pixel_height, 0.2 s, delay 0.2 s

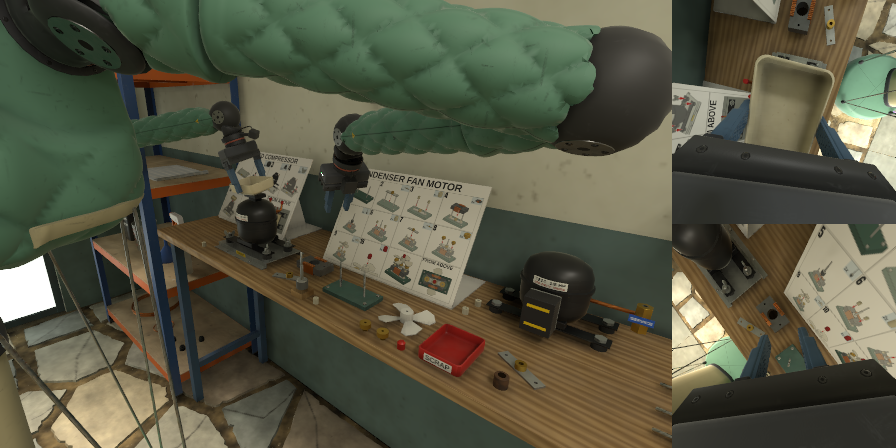R 3 254 921, -17 89 43, 93 0 36, 39. L -257 240 1123, 32 94 -8, -67 17 -72, 84. Base. Camera 459, 0 31 95, 100 0 0

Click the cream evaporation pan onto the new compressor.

R336205205 L253184217498500506490 B500500500
